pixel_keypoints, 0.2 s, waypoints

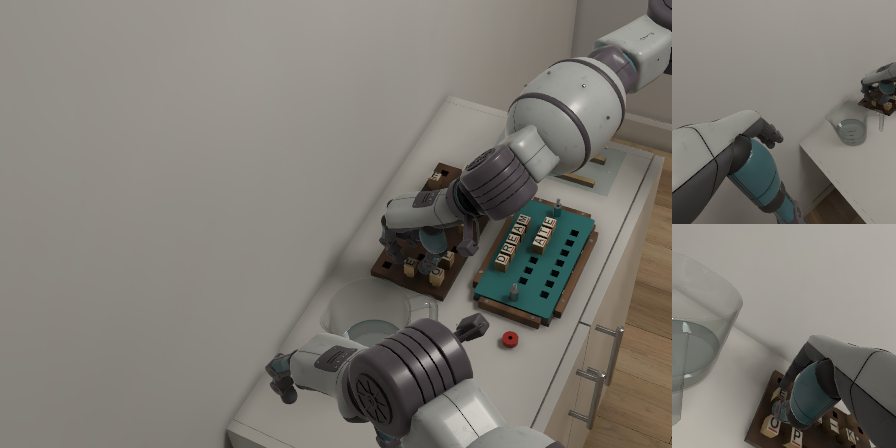R 121 56 1519, 3 63 78, -88 -35 32, 11, tips 21 35 153, 23 80 155, 8 54 93. L 10 214 1055, 9 66 75, 76 44 -48, 119, tips 22 14 152, 30 -130 154, 6 -130 154. Camera 1242, -9 -65 -75

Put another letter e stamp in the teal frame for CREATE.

R578482502582558503567548502t499501500i500500500m500500500 L498697500
